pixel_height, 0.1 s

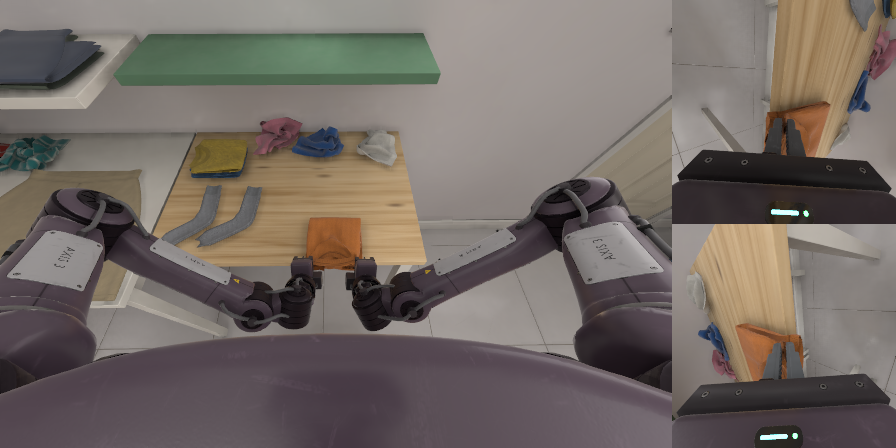R 65 650 265, -4 70 72, -4 72 -70, 6. L -76 650 267, 3 70 72, -4 -72 70, 6. Base. Head 0 58. Camera 679, 0 85 53, 100 0 0

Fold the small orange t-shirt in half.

R358266028502500500506 L308265027502500500506 B500500500
